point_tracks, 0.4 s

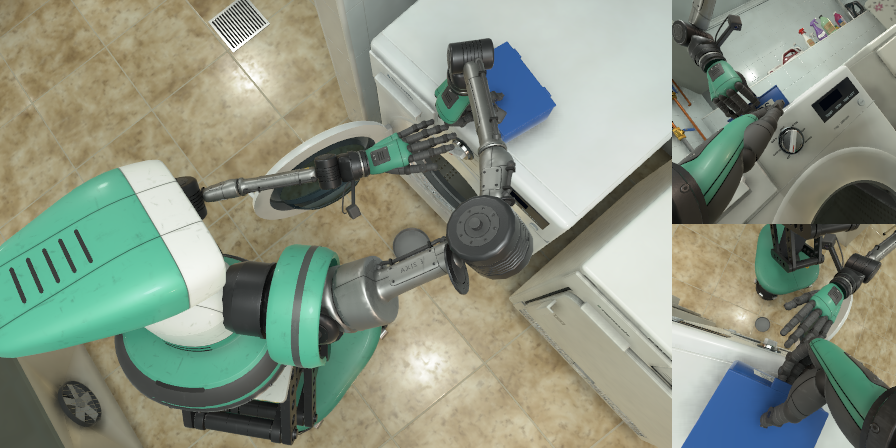R 284 -228 1054, 65 -7 76, -65 46 60, 33, tips 17 -8 124, 20 38 112, 5 42 112, -10 42 110, -27 67 109. L 199 -140 1163, 78 -3 62, -58 34 74, 27, tips 56 -104 74, 26 -141 100, 4 -151 106, -18 -145 98, -40 -123 85. Camera 1904, -15 -22 -97
0: (445.6, 105.6, 0.963)
1: (484.8, 103.7, 1.038)
2: (463.7, 119.1, 1.070)
3: (0.017, -0.008, 0.124)
4: (0.020, 0.038, 0.112)
5: (0.005, 0.042, 0.112)
6: (-0.010, 0.042, 0.110)
7: (-0.027, 0.067, 0.109)
10: (384.7, 158.0, 1.088)
11: (416.0, 165.1, 1.180)
12: (430.7, 156.2, 1.145)
13: (0.056, -0.104, 0.074)
14: (0.026, -0.141, 0.100)
15: (0.004, -0.151, 0.106)
16: (-0.018, -0.145, 0.098)
17: (-0.040, -0.123, 0.085)

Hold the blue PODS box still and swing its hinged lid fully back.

0: (450.6, 101.5, 0.954)
1: (482.5, 105.6, 1.041)
2: (466.2, 116.7, 1.062)
3: (0.020, -0.003, 0.124)
4: (0.020, 0.037, 0.110)
7: (-0.028, 0.067, 0.109)
10: (385.9, 156.9, 1.087)
11: (417.1, 164.0, 1.178)
12: (431.7, 155.1, 1.144)
14: (0.027, -0.143, 0.097)
15: (0.004, -0.154, 0.101)
